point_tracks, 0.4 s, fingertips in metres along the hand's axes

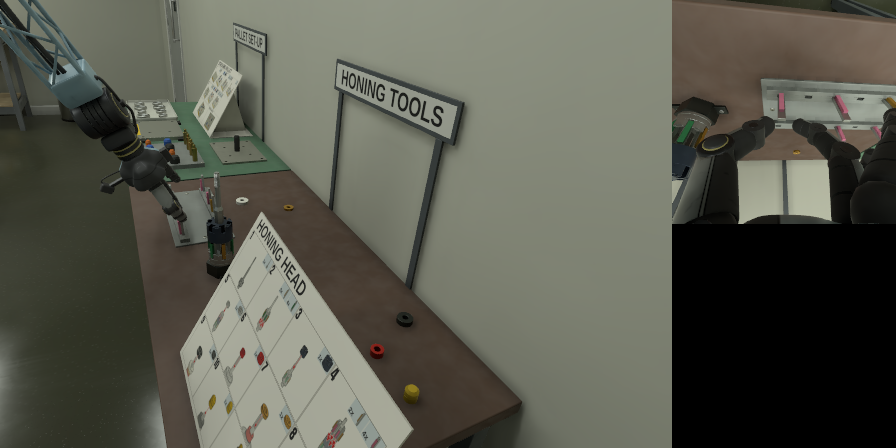R -395 -37 1016, 30 68 67, -47 -51 72, 23, tips 0 -25 176, 30 125 157, 0 22 178, -30 123 158. Camera 580, 9 -87 -48
0: (146.9, 171.4, 0.935)
1: (177.9, 212.4, 1.001)
2: (174.5, 204.0, 1.032)
3 thumb: (0.000, -0.025, 0.176)
4 index: (0.030, 0.125, 0.157)
5 middle: (0.000, 0.022, 0.178)
6 ring: (-0.030, 0.123, 0.158)

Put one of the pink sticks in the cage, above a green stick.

0: (147.6, 174.2, 0.937)
1: (178.3, 215.0, 1.002)
2: (175.1, 206.6, 1.033)
3 thumb: (0.000, -0.024, 0.175)
5 middle: (0.000, 0.021, 0.178)
6 ring: (-0.030, 0.124, 0.157)
